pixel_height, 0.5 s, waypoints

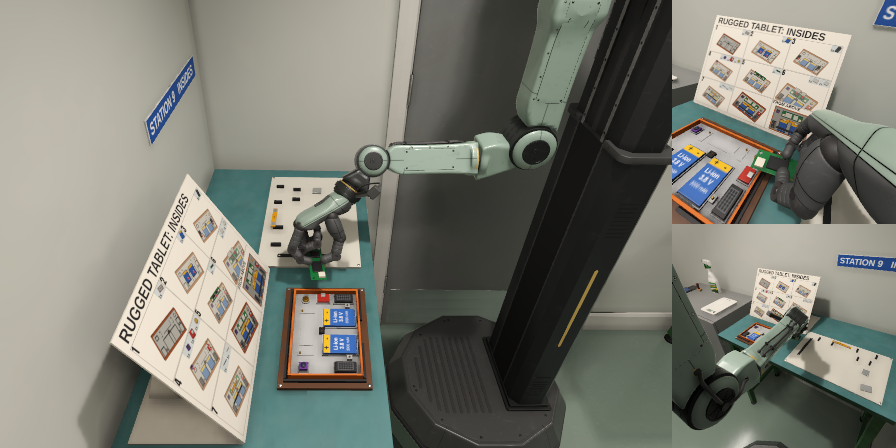R -26 707 769, 1 90 -44, -99 -4 -10, 7, tips 22 38 129, 25 73 131, 8 54 76, -14 52 67. Camera 761, 2 61 79, 100 -3 0

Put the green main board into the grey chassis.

R307305045499510502493t501514493i501487493m500500500r500500500
